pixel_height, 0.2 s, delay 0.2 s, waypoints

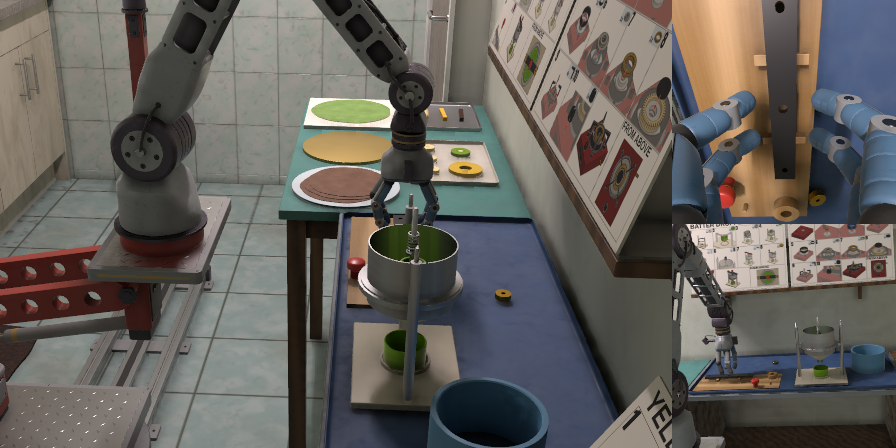R 133 616 1331, -1 100 0, 100 1 -4, 44, tips 18 -30 146, 18 30 146, -18 29 146, -18 -29 146. Camera 675, 1 42 91, 100 -2 0

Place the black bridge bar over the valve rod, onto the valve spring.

R401229045500500500493t500504500i500497500m500497499r500503499
